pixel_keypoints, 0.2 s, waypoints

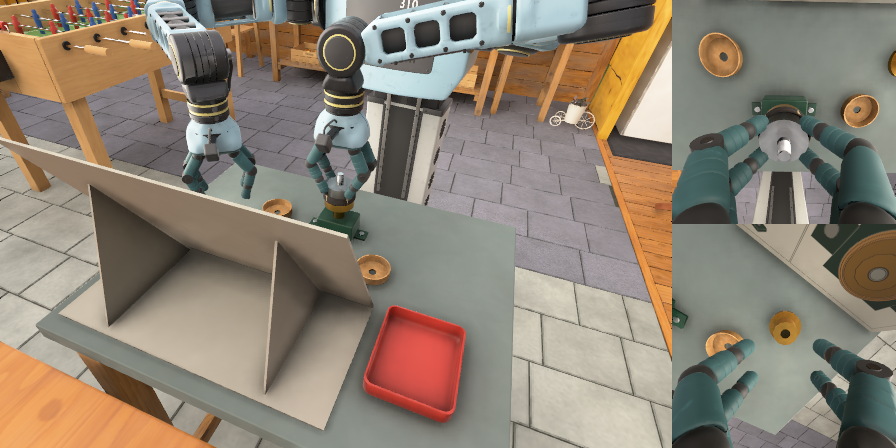R -200 -64 668, -3 77 63, -97 12 -20, 56, tips 19 -36 132, 19 36 131, -19 36 131, -19 -36 131. L 7 -70 649, -3 78 63, -93 -25 27, 28, tips 19 22 130, 19 -23 131, -19 -23 131, -19 22 130. Base. Camera 458, 3 -78 -63

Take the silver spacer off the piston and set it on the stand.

R376351500411442501364448499t500500500i500500500m500499500r500500500 L506337497494433494512440500t499487496i500523491m500523492r500478492
